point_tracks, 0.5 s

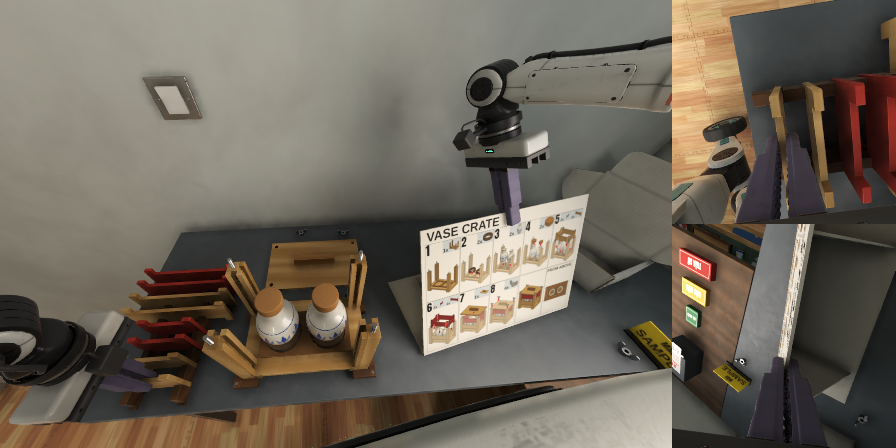R 361 -13 468, 37 87 33, -23 -26 94, 3. L -358 293 420, 0 69 72, -7 -72 69, 7. Base. Head -12 46. Camera 580, 0 -69 -72
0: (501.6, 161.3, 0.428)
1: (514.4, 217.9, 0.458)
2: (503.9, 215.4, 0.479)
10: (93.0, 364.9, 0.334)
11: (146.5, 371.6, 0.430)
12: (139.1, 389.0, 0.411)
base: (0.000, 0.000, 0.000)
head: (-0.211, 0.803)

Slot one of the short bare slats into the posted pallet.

0: (505.2, 163.3, 0.421)
1: (517.2, 220.6, 0.451)
2: (507.7, 218.2, 0.470)
10: (92.8, 364.9, 0.333)
11: (145.4, 374.0, 0.427)
12: (139.9, 386.9, 0.413)
